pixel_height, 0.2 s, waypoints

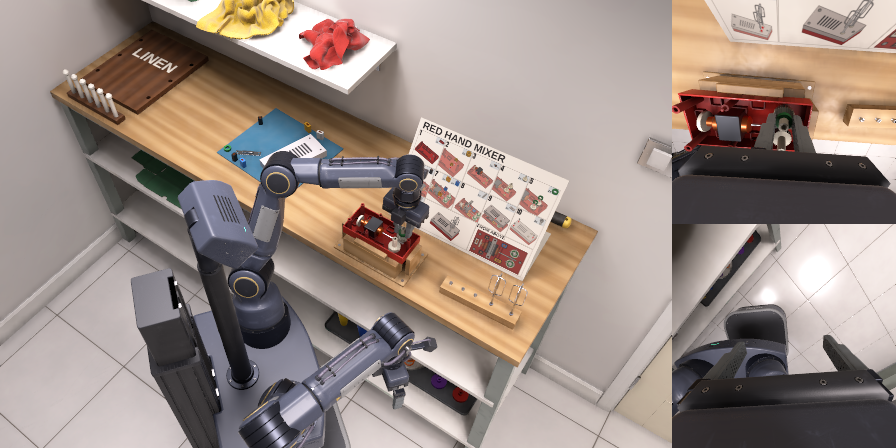R 89 1417 652, 0 100 0, 29 0 -96, 110. L 146 1370 1052, -1 100 0, 81 1 -59, 23. Base. Camera 1484, -2 79 62, 100 2 0

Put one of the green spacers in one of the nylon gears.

R387380067 L402231110500500500495 B500500500
